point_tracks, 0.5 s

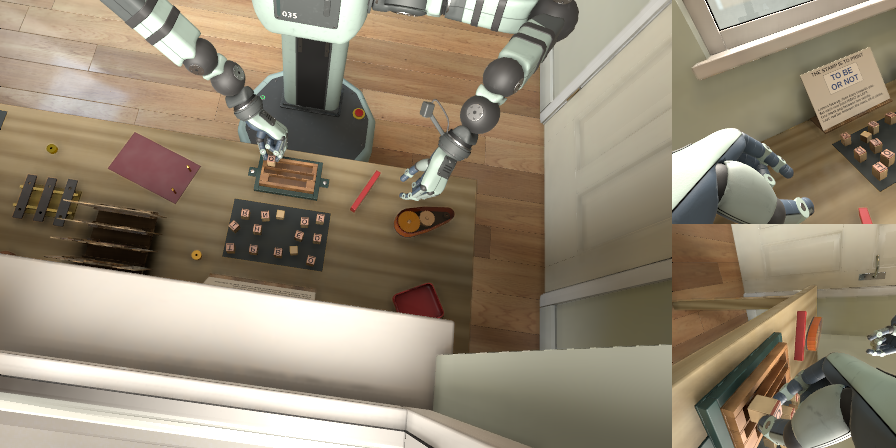R -149 -156 1053, -13 78 61, 99 14 4, 6, tips 13 26 104, 13 52 105, 5 38 53, -8 36 47. L 141 -77 933, -59 21 78, 10 -94 32, 14, tips 12 -21 105, 13 -58 105, 5 -37 62, -9 -33 56. Base. Camera 1026, 8 -29 -95
0: (273.5, 107.2, 0.981)
1: (265.4, 154.9, 1.053)
2: (276.5, 156.5, 1.054)
3: (0.013, 0.026, 0.104)
4: (0.013, 0.052, 0.105)
5: (0.005, 0.038, 0.053)
6: (-0.008, 0.036, 0.047)
10: (449.6, 167.7, 0.839)
11: (403.9, 177.9, 0.938)
12: (403.1, 193.0, 0.927)
13: (0.012, -0.021, 0.105)
14: (0.013, -0.058, 0.105)
15: (0.005, -0.037, 0.062)
16: (-0.009, -0.033, 0.056)
base: (0.000, 0.000, 0.000)

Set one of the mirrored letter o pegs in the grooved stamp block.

0: (273.1, 110.0, 0.993)
1: (266.4, 157.2, 1.066)
2: (274.8, 158.4, 1.066)
3: (0.014, 0.036, 0.101)
4: (0.015, 0.041, 0.101)
10: (449.3, 167.7, 0.839)
11: (403.7, 177.9, 0.938)
12: (402.9, 192.8, 0.927)
13: (0.013, -0.021, 0.105)
14: (0.012, -0.058, 0.105)
15: (0.006, -0.037, 0.062)
16: (-0.009, -0.033, 0.055)
